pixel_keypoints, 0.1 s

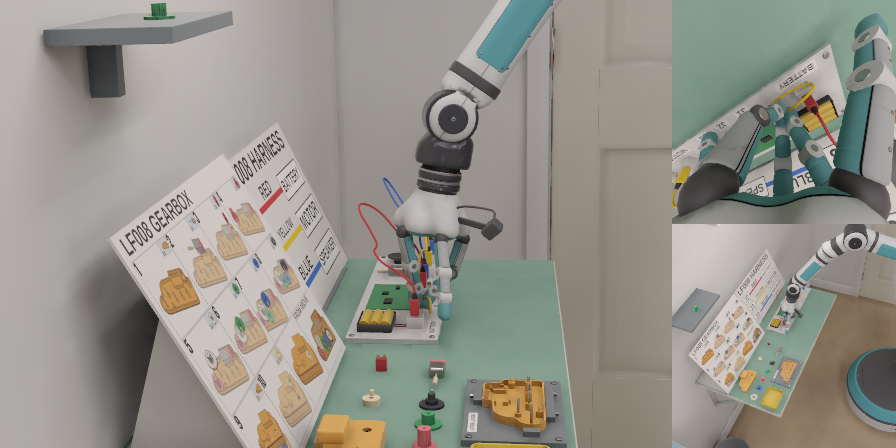R 116 99 1560, -15 97 17, -99 -16 5, 0, tips 0 -9 149, 101 -33 139, 5 2 150, -5 4 150, -100 -33 139. Camera 521, -4 -97 -24

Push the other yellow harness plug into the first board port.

R598476499591602499577599499t500511494i495502503m492495495r508494495l504502502
